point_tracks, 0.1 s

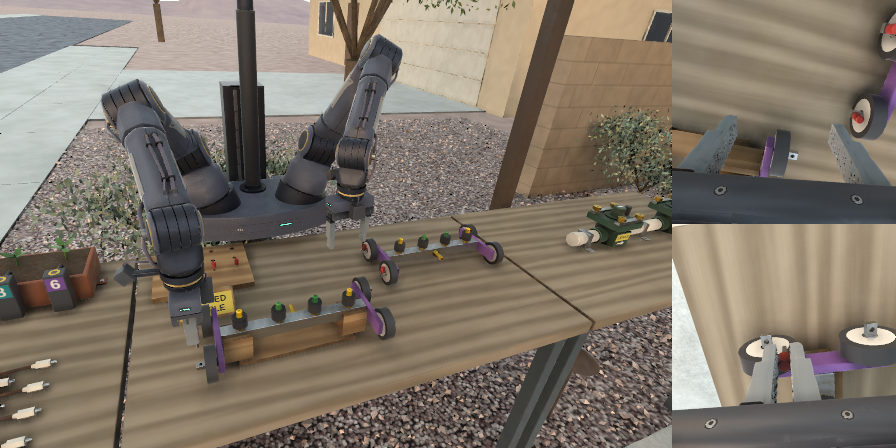R -263 202 698, -6 88 48, -33 -47 82, 11. L 28 39 962, -6 88 47, 88 -17 44, 82. Base. Camera 641, 6 -88 -47
0: (183.0, 280.5, 0.640)
1: (191.5, 339.2, 0.685)
2: (191.2, 327.3, 0.710)
10: (349.6, 194.9, 0.905)
11: (363.1, 234.6, 0.984)
12: (327.9, 242.3, 0.940)
base: (0.000, 0.000, 0.000)

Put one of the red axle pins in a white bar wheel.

0: (186.2, 288.9, 0.631)
1: (194.5, 347.5, 0.676)
2: (193.6, 336.7, 0.698)
10: (349.6, 194.9, 0.905)
11: (363.0, 234.6, 0.984)
12: (327.9, 242.3, 0.940)
